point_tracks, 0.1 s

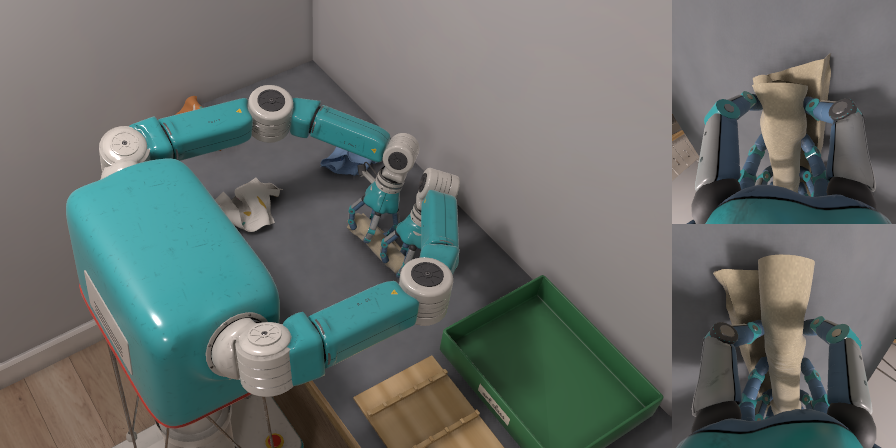R 143 86 1840, -31 75 59, -94 -33 -6, 54, tips 0 -33 123, 33 0 124, 0 34 124, -31 0 123. L 75 14 1900, -29 76 58, 16 -56 81, 50, tips 0 32 123, 35 0 124, 0 -31 123, -34 0 123. Base. Camera 1484, 2 -65 -76
0: (420.9, 221.0, 1.770)
1: (416.6, 268.1, 1.842)
2: (384.8, 256.8, 1.838)
3: (0.000, -0.033, 0.123)
4: (0.033, 0.000, 0.124)
5: (0.000, 0.034, 0.124)
6: (-0.031, 0.000, 0.123)
10: (385.8, 187.3, 1.830)
11: (370.4, 220.4, 1.928)
12: (366.4, 238.1, 1.871)
13: (0.000, 0.032, 0.123)
14: (0.035, 0.000, 0.124)
15: (0.000, -0.031, 0.123)
16: (-0.034, 0.000, 0.123)
base: (0.000, 0.000, 0.000)

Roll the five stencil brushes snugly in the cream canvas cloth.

0: (419.5, 224.7, 1.774)
1: (408.1, 271.6, 1.841)
2: (383.3, 261.3, 1.835)
3: (0.000, -0.023, 0.120)
4: (0.018, 0.000, 0.119)
5: (0.000, 0.019, 0.120)
6: (-0.018, 0.000, 0.119)
10: (384.5, 191.1, 1.835)
11: (364.8, 226.9, 1.922)
12: (362.2, 239.8, 1.875)
13: (0.000, 0.022, 0.120)
14: (0.020, 0.000, 0.120)
15: (0.000, -0.017, 0.119)
16: (-0.021, 0.000, 0.119)
